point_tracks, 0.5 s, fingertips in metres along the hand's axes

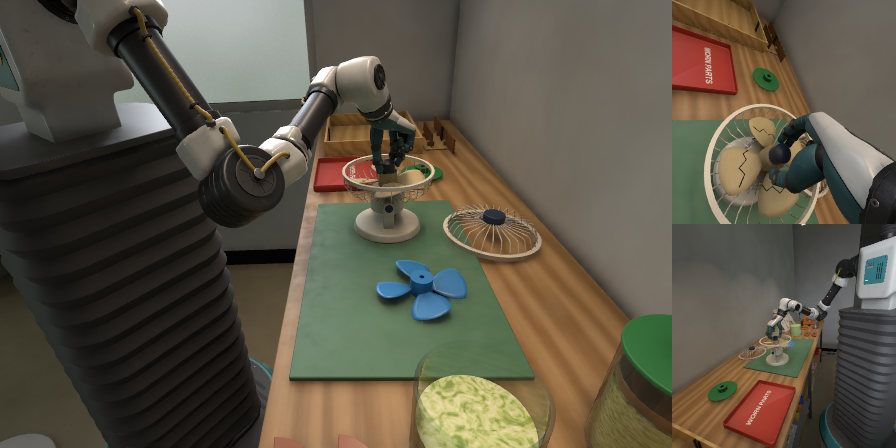R 115 -135 865, 5 87 50, 67 -40 63, 41, tips 15 19 124, 24 74 125, 7 75 125, -10 41 64, -22 40 57. Base. Camera 490, -5 -87 -49
0: (387.6, 108.1, 0.806)
1: (378.3, 166.7, 0.846)
2: (394.2, 158.5, 0.885)
3 thumb: (0.015, 0.019, 0.124)
4 index: (0.024, 0.074, 0.125)
5 middle: (0.007, 0.075, 0.125)
6 ring: (-0.010, 0.041, 0.064)
7 little: (-0.022, 0.040, 0.057)
base: (0.000, 0.000, 0.000)

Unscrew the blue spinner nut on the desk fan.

0: (387.3, 107.4, 0.807)
1: (372.9, 161.4, 0.872)
2: (399.9, 162.3, 0.860)
4 index: (0.024, 0.075, 0.125)
6 ring: (-0.010, 0.041, 0.066)
7 little: (-0.022, 0.040, 0.059)
